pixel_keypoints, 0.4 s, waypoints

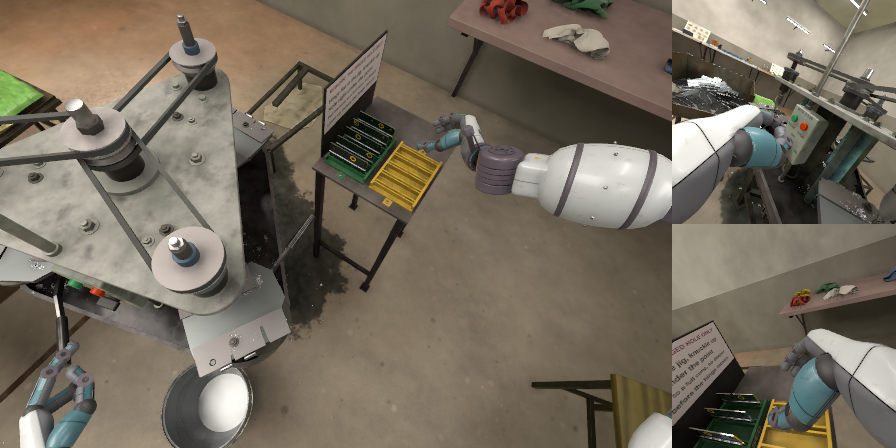R 259 -241 835, -61 -15 78, 61 -71 34, 69, tips 21 14 153, 30 102 154, 6 103 154. L -420 279 564, 29 -46 84, 86 51 -2, 0, tips 45 -96 117, 40 -136 149, 7 -50 80. Base. Camera 1461, 8 -47 -88

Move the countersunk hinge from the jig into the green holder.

R646366481590392475613351490t500482500i500519500m500518500 L196837492274736493265727493t500501500i500500500m500500500 B500500500
